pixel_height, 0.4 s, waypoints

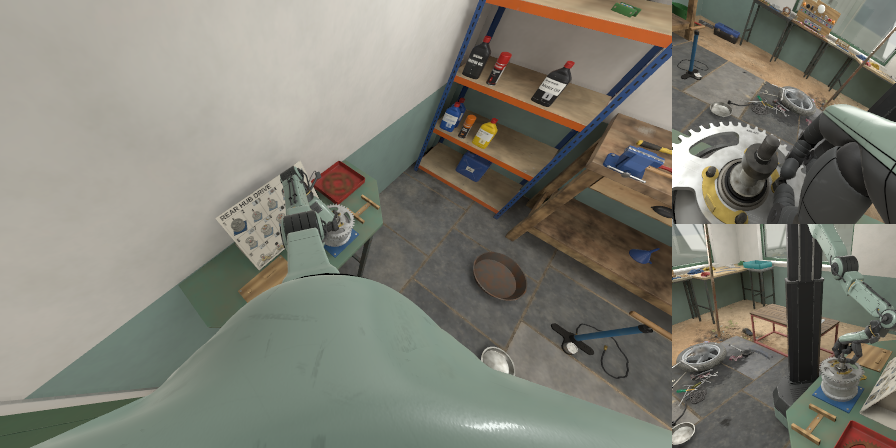R -29 851 519, 17 99 3, 63 -9 -77, 0, tips 22 42 128, 25 69 131, 8 54 76, -13 52 67. Base. Head -3 58. Camera 992, 0 85 53, 100 0 0

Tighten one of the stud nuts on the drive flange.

R328225143500499501499t501500500i500499500m500500500r500500500 B500500500
